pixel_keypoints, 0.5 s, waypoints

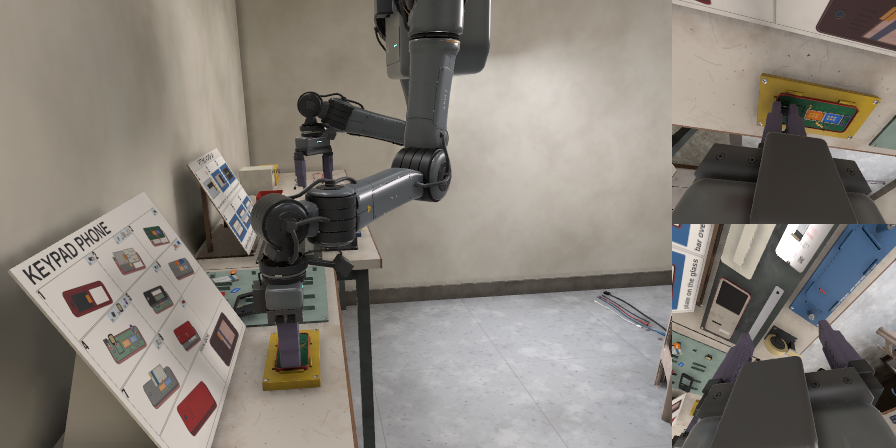R -59 -126 1526, 5 97 24, 68 -21 70, 94. L -68 197 805, 5 97 24, -5 -24 97, 11. Base. Camera 1213, -5 -97 -24

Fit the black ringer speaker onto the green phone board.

R476369500 L448580499454682508454704490 B500500500
